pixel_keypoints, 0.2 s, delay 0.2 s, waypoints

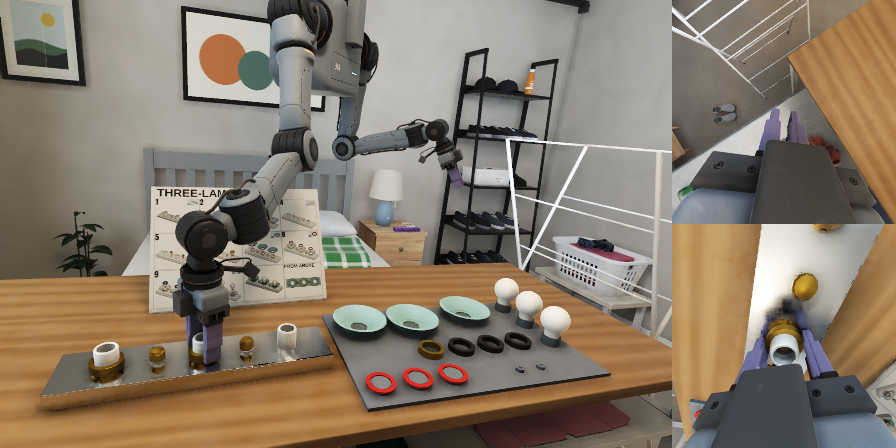R -235 218 675, -7 96 25, -71 -23 66, 51. L 446 -147 1377, 42 89 16, -44 36 -82, 14. Base. Camera 446, 8 -96 -26

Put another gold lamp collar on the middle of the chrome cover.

R367589500380698495358667506 L609393501620440500622436500 B500500500
